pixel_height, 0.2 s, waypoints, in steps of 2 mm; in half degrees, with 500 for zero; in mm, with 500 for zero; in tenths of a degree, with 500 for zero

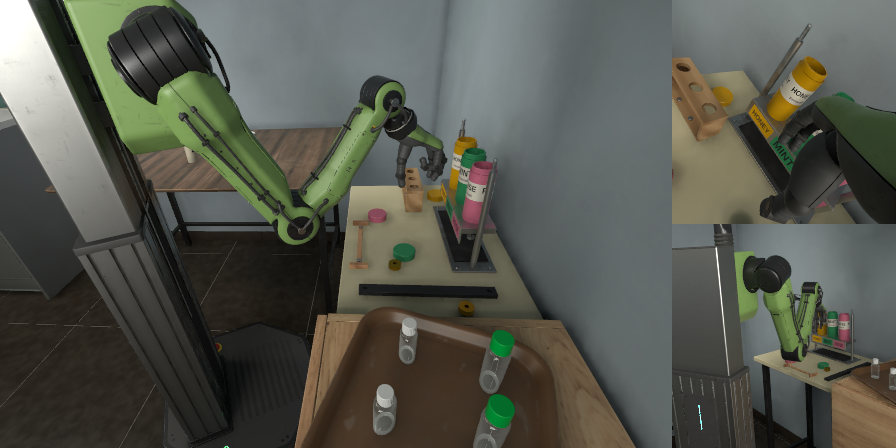R 168 341 702, 0 100 1, 92 0 39, 65, tips 15 6 124, 24 87 126, 6 86 125, -10 40 66. Base. Camera 1292, -3 55 84, 100 6 0

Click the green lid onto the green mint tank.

R410200453500508501499t500500500i500500500m500500500r500500500 B500500500
